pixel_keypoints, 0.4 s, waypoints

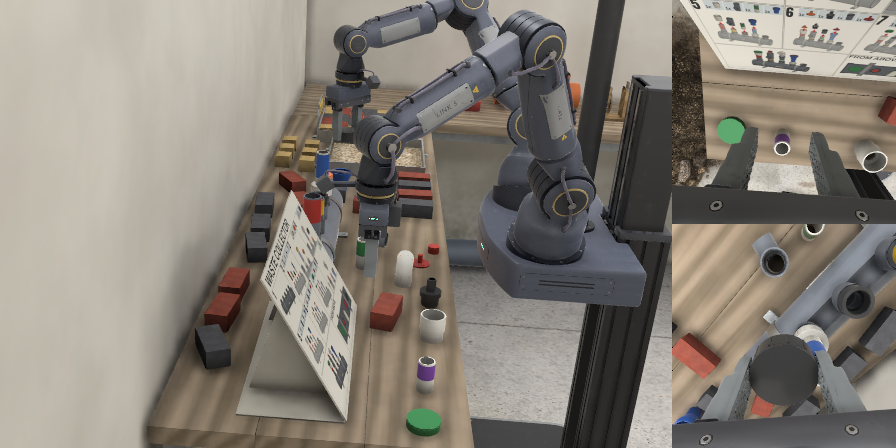R 25 -222 2015, -5 92 38, -72 24 -66, 52. L 60 68 1426, -4 92 38, 7 -38 92, 43. Base. Camera 859, 5 -92 -38

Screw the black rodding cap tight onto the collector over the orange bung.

R493308547498374546484381547 L538461500 B500500500
